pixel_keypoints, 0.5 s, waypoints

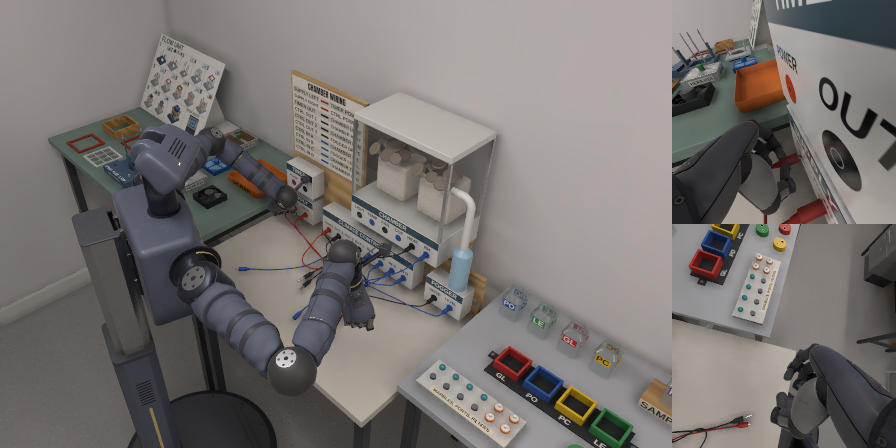R 58 226 1470, -9 36 93, 42 86 -30, 9, tips 18 30 106, 18 64 108, 7 43 74, -10 40 66, -22 39 60. L -174 -41 2186, 29 54 79, 71 44 -55, 1, tips 19 -35 106, 19 -57 107, 7 -45 62, -10 -44 55, -22 -42 50. Base. Camera 2133, 1 -79 -61

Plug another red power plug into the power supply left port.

R528615500518622501525642499t500501500i500500500m500500500r500500500l501501500 L442454501456481503454479500t503475481i506524480m500500500r499499499l501500500 B500500500
